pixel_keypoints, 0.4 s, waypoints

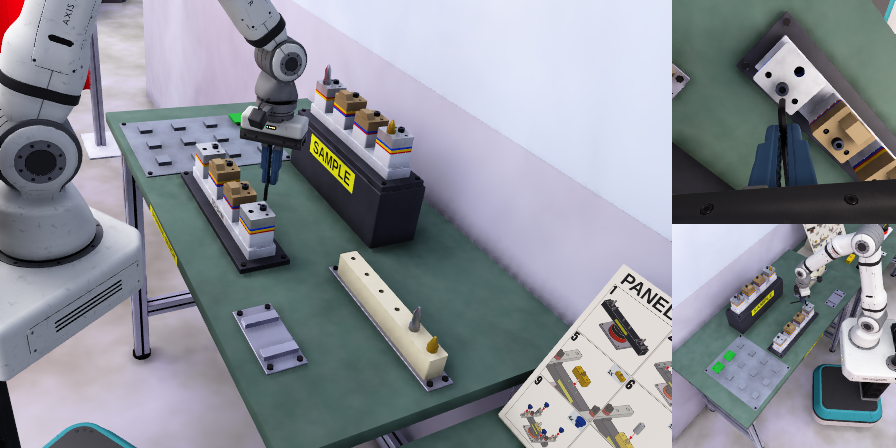R -121 -88 1128, -13 85 52, -97 -21 9, 5. Base. Camera 691, 13 -84 -53

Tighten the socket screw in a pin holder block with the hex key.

R438340498438432498428428498 B500500500
